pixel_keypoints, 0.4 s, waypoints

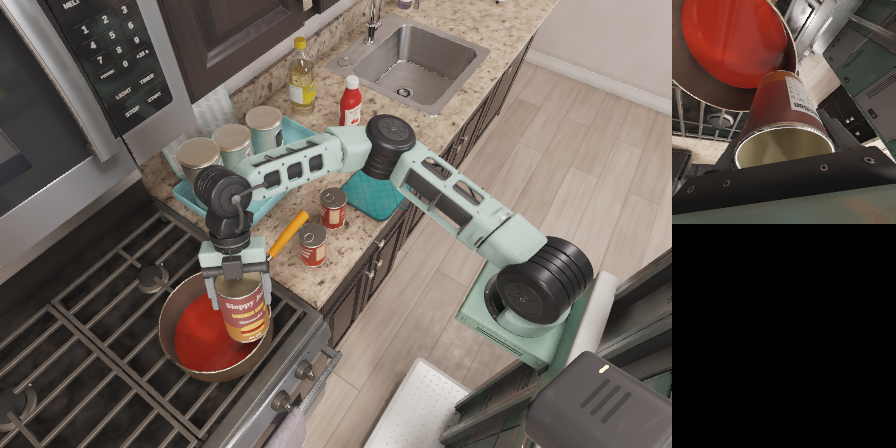R -178 142 762, 3 88 47, 99 -9 10, 85. Camera 1907, 3 -56 -83

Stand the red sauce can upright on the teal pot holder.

R452451579437529591481517594
